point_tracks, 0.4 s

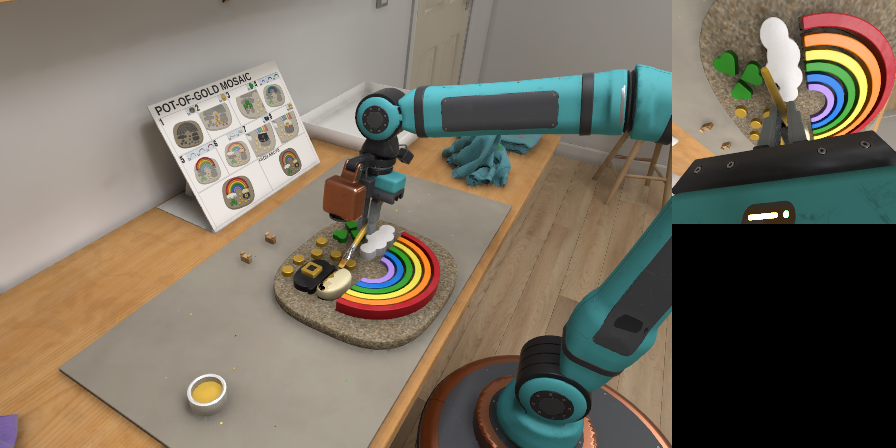R 60 4 962, -11 88 46, 83 34 -45, 10. Camera 645, 2 -82 -57
0: (374.5, 168.3, 0.907)
1: (359.1, 222.4, 0.969)
2: (372.2, 227.6, 0.956)

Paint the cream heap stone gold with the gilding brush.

0: (376.6, 169.6, 0.905)
1: (362.6, 224.2, 0.966)
2: (374.1, 228.6, 0.954)
